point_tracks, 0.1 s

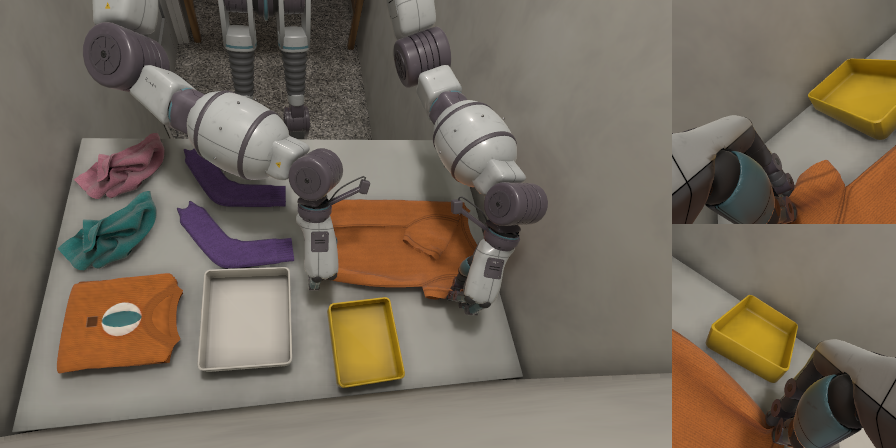R -39 109 810, -14 44 89, 6 90 -44, 0, tips 21 48 154, 36 59 154, 7 62 155. L 274 160 815, -13 44 89, 10 -88 46, 0, tips 21 -46 154, 32 -63 155, 6 -63 154. Base. Camera 822, 13 -41 -90
0: (323.9, 251.8, 0.703)
1: (317.7, 267.2, 0.814)
2: (318.1, 275.7, 0.805)
3: (0.021, 0.048, 0.154)
4: (0.036, 0.059, 0.154)
5: (0.007, 0.062, 0.155)
10: (481.9, 276.9, 0.709)
11: (455.5, 289.0, 0.820)
12: (456.0, 297.6, 0.811)
13: (0.021, -0.046, 0.154)
14: (0.032, -0.063, 0.155)
15: (0.006, -0.063, 0.154)
base: (0.000, 0.000, 0.000)

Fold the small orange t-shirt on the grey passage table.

0: (323.8, 251.3, 0.704)
1: (317.7, 267.0, 0.814)
2: (318.1, 275.4, 0.805)
3: (0.025, 0.079, 0.142)
4: (0.029, 0.045, 0.147)
5: (0.007, 0.052, 0.150)
10: (481.9, 275.8, 0.709)
11: (455.5, 288.3, 0.819)
12: (456.1, 296.8, 0.810)
13: (0.025, -0.078, 0.141)
14: (0.028, -0.042, 0.146)
15: (0.007, -0.055, 0.150)
